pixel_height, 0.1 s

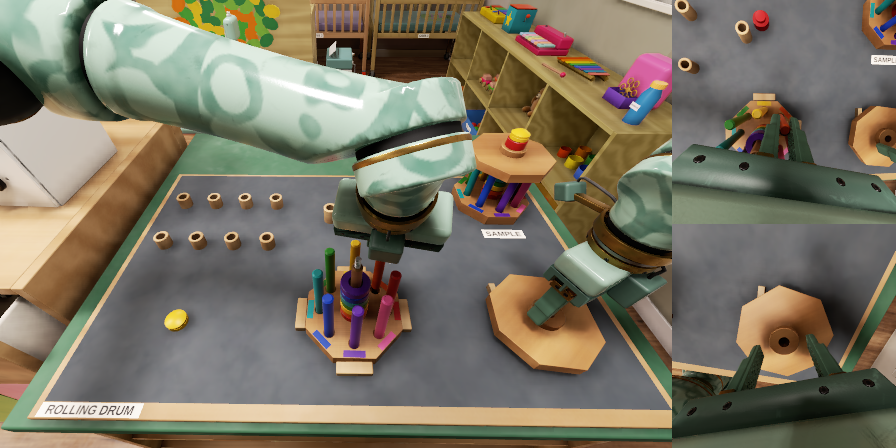R 302 366 196, -1 100 0, 91 1 41, 60. L 63 303 245, 7 94 34, 98 0 -22, 13. Base. Head 0 46. Camera 440, 0 73 69, 100 0 0

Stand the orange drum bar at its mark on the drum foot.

R556304074 L382248133500500500487 B500500500
